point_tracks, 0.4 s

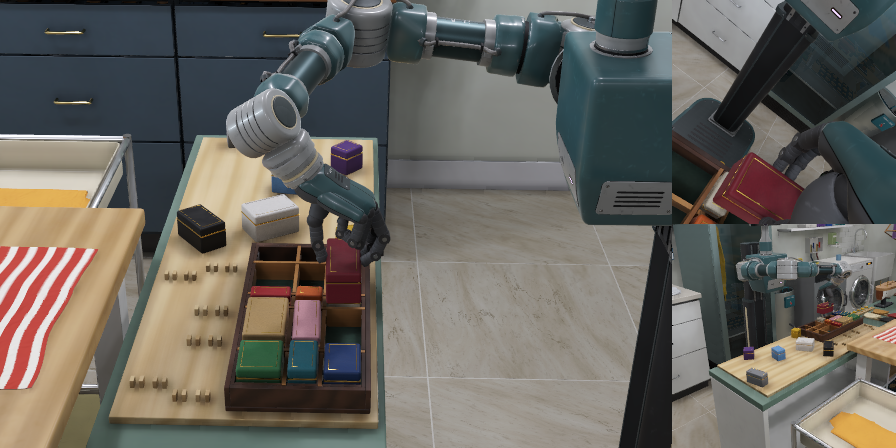R 14 39 1404, 0 88 47, 100 1 -1, 42, tips 15 15 125, 24 72 125, 7 72 125, -10 43 56, -22 42 51. Base. Camera 1647, 1 -88 -47
0: (346.0, 171.9, 1.347)
1: (322.4, 252.1, 1.404)
2: (368.4, 252.4, 1.404)
3: (0.015, 0.015, 0.125)
4: (0.024, 0.072, 0.125)
5: (0.007, 0.072, 0.125)
6: (-0.010, 0.043, 0.056)
7: (-0.022, 0.042, 0.051)
base: (0.000, 0.000, 0.000)

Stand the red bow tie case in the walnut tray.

0: (345.8, 201.7, 1.328)
1: (326.9, 282.0, 1.384)
2: (362.7, 282.4, 1.384)
3: (0.016, 0.031, 0.122)
4: (0.023, 0.063, 0.124)
5: (0.006, 0.065, 0.123)
6: (-0.010, 0.044, 0.055)
7: (-0.021, 0.041, 0.052)
